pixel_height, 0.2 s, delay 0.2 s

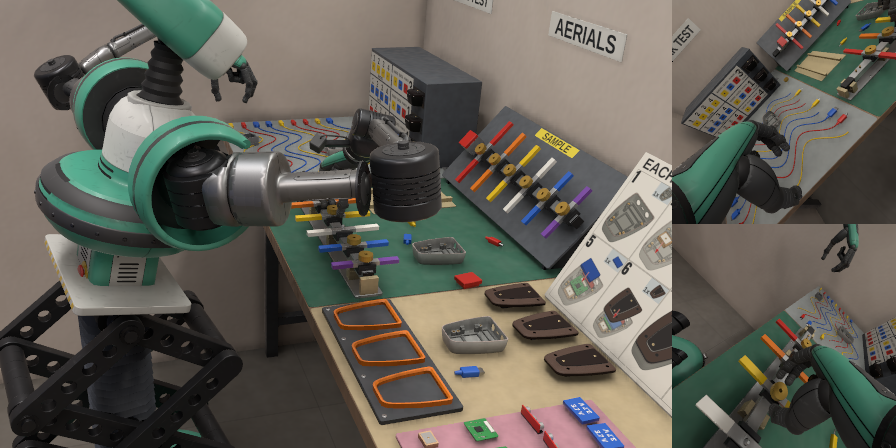R 18 595 1358, 0 100 0, -47 0 88, 34, tips 15 22 124, 24 71 125, 6 71 125, -10 40 66, -21 39 59. L -237 497 1784, 0 100 1, -100 0 -5, 50, tips 15 -14 125, 24 -79 125, 7 -80 125, -10 -40 66, -21 -39 59. Base. Camera 670, 1 42 91, 100 -4 0

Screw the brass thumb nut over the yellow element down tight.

R333205075500394500501t500500500i500500500m500500500r500500500l500500500 L231095173500500500499t500501500m500500500r500500500l500500500 B500500500
